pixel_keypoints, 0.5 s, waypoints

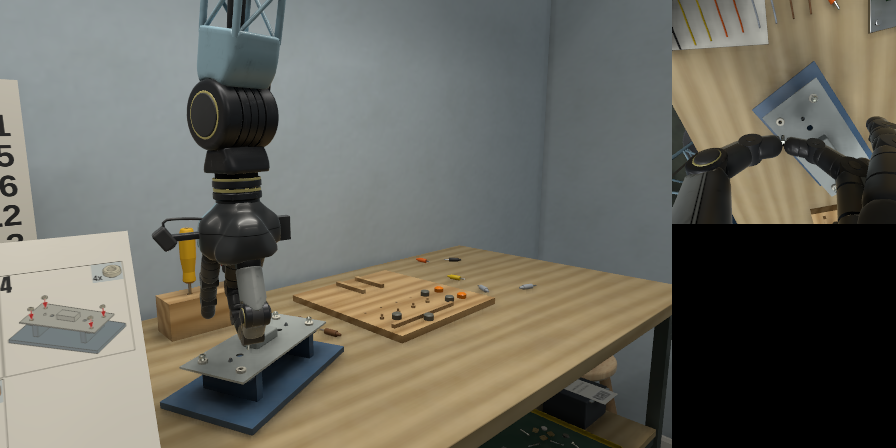R -117 143 630, 2 98 17, -40 -15 91, 1, tips 0 -14 158, 30 111 168, 0 10 160, -30 111 167. Camera 349, -2 -99 -17

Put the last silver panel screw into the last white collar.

R400544493407682496404676490t500502499i500500500m500496498r500500500
